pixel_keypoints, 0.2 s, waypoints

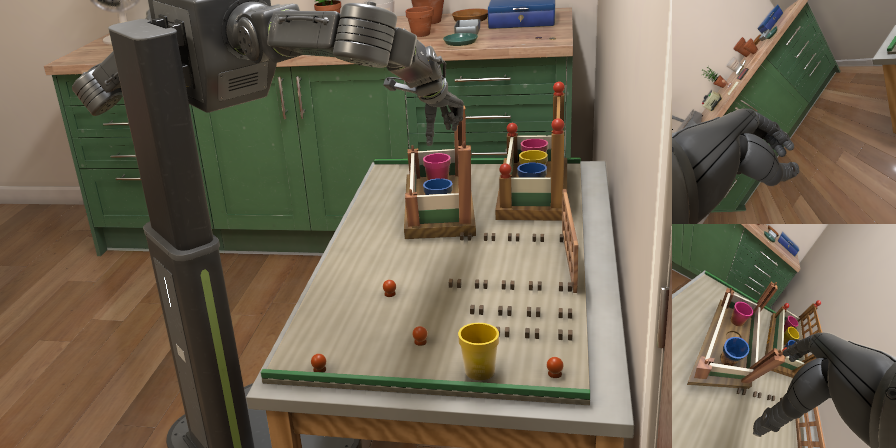R 225 -195 1802, 8 89 45, 57 -41 71, 81, tips 13 -9 104, 19 88 105, 5 89 105, -8 34 55, -18 33 50. L -336 -357 2386, 8 89 45, -53 42 -74, 16, tips 12 -25 105, 20 -53 106, 5 -54 105, -8 -34 56, -18 -33 50. Base. Camera 910, -10 -90 -43

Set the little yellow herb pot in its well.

R605282460594377461618353462t500500500m500500500r500500500l500500500 L376251500379314502385311499t500500500i500500500m499500500r500500500l500500500 B500500500
